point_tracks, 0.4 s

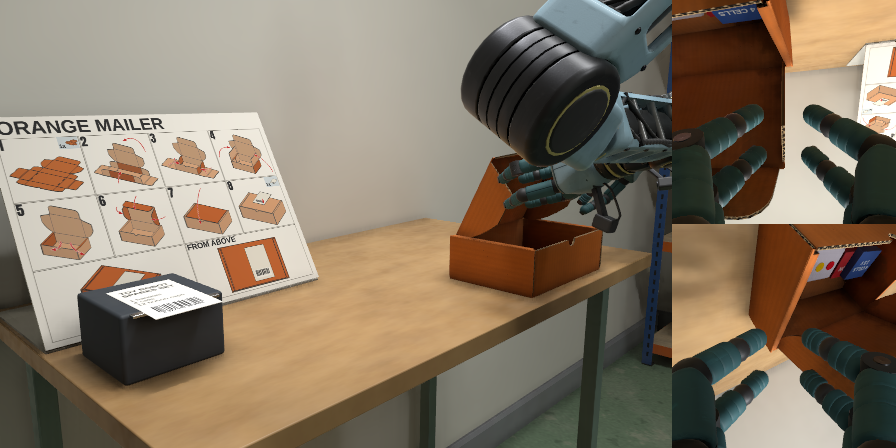R 427 -49 1065, -76 64 11, -42 -35 -83, 25, tips 18 -20 131, 19 21 131, -19 21 131, -19 -21 131. L 262 -49 864, -55 25 80, -82 4 -57, 28, tips 19 22 131, 19 -23 131, -19 -22 131, -19 22 131. Base. Camera 1057, -1 -98 -19
0: (633.6, 150.6, 1.051)
1: (579.1, 200.2, 1.084)
2: (576.8, 190.3, 1.046)
3: (0.018, -0.020, 0.131)
4: (0.019, 0.021, 0.131)
5: (-0.019, 0.021, 0.131)
6: (-0.019, -0.021, 0.131)
10: (593.9, 161.0, 0.768)
11: (508.1, 189.0, 0.850)
12: (529.8, 188.6, 0.878)
13: (0.019, 0.022, 0.131)
14: (0.019, -0.023, 0.131)
15: (-0.019, -0.022, 0.131)
16: (-0.019, 0.022, 0.131)
base: (0.000, 0.000, 0.000)

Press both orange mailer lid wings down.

0: (632.8, 151.5, 1.044)
1: (577.4, 201.0, 1.076)
2: (575.2, 191.0, 1.039)
10: (570.5, 170.0, 0.795)
11: (493.1, 195.9, 0.882)
12: (507.6, 195.4, 0.900)
13: (0.019, 0.013, 0.129)
14: (0.019, -0.011, 0.128)
15: (-0.019, -0.010, 0.128)
16: (-0.019, 0.011, 0.128)
